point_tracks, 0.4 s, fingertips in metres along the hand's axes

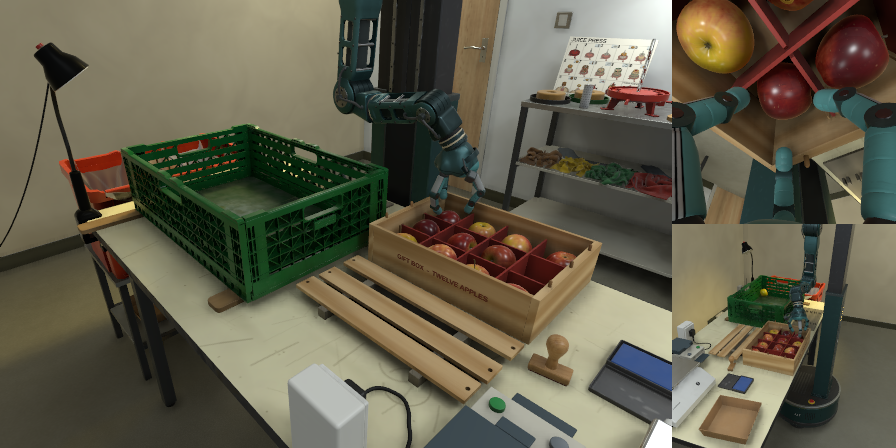R 281 -49 1056, 1 84 55, -91 -22 35, 71, tips 0 -43 152, 34 20 152, -42 24 152. Base. Camera 532, 0 -89 -45
0: (456.0, 158.1, 0.990)
1: (467.6, 206.8, 1.040)
2: (430.7, 199.2, 1.072)
3 thumb: (0.000, -0.043, 0.152)
4 index: (0.034, 0.020, 0.152)
5 middle: (-0.042, 0.024, 0.152)
base: (0.000, 0.000, 0.000)

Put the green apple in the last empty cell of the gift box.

0: (460.3, 131.3, 0.948)
1: (470.3, 186.4, 0.987)
2: (428.4, 177.2, 1.017)
3 thumb: (0.000, -0.047, 0.152)
4 index: (0.041, 0.023, 0.152)
